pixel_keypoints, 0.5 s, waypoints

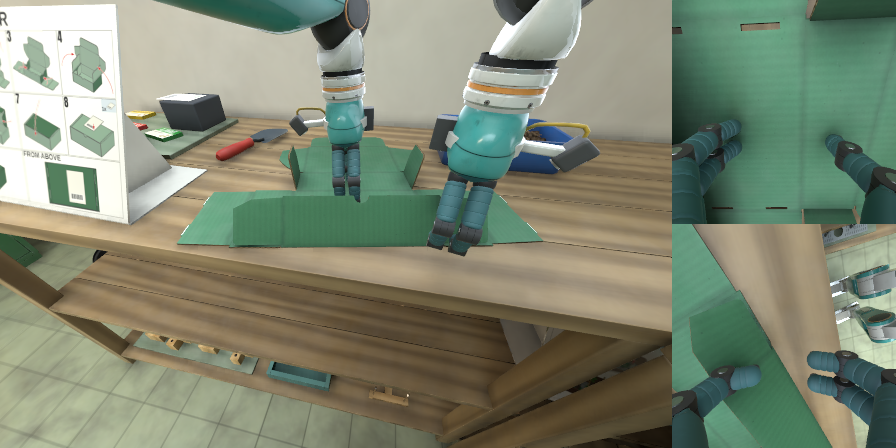R 141 7 297, -1 76 65, -41 59 -70, 40, tips 0 -29 130, 12 28 130, -12 28 131. L 24 -65 417, 9 77 63, 8 -63 77, 83, tips 0 50 145, 12 -50 146, -12 -50 147. Base. Head 4 40. Camera 240, 0 -76 -65

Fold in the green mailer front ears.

R704280290641440399642505288t500476515i500516515m500515515 L500254323504378346505405393t500484486i500521484m500522484 B500500500 E500499
